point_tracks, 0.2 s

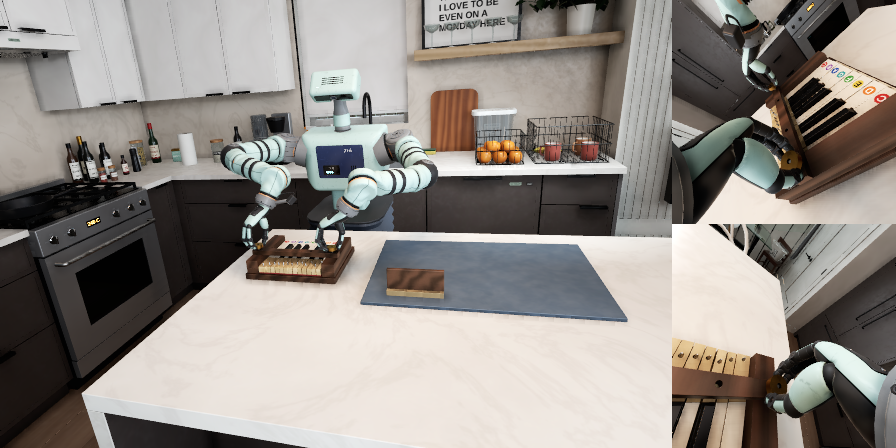R -231 60 1272, 9 94 33, -77 27 -58, 20, tips 13 22 104, 20 55 105, 6 55 105. L -12 64 1208, 8 94 33, 100 -6 -7, 20, tips 14 -22 104, 20 -55 105, 5 -55 105. Base. Camera 1450, -8 -94 -33
0: (251.0, 204.6, 1.232)
1: (263.0, 241.2, 1.283)
2: (251.2, 245.2, 1.260)
3: (0.013, 0.022, 0.104)
4: (0.020, 0.055, 0.105)
5: (0.006, 0.055, 0.105)
10: (327.2, 205.0, 1.168)
11: (337.9, 245.2, 1.206)
12: (323.7, 246.0, 1.209)
13: (0.014, -0.022, 0.104)
14: (0.020, -0.055, 0.105)
15: (0.005, -0.055, 0.105)
base: (0.000, 0.000, 0.000)

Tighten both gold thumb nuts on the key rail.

0: (252.1, 204.2, 1.233)
1: (261.8, 241.9, 1.277)
2: (253.5, 243.8, 1.267)
3: (0.014, 0.033, 0.101)
4: (0.019, 0.047, 0.103)
5: (0.005, 0.047, 0.102)
10: (327.4, 204.8, 1.168)
11: (335.4, 245.5, 1.204)
12: (326.6, 245.3, 1.211)
13: (0.012, -0.030, 0.102)
14: (0.019, -0.049, 0.104)
15: (0.005, -0.050, 0.103)
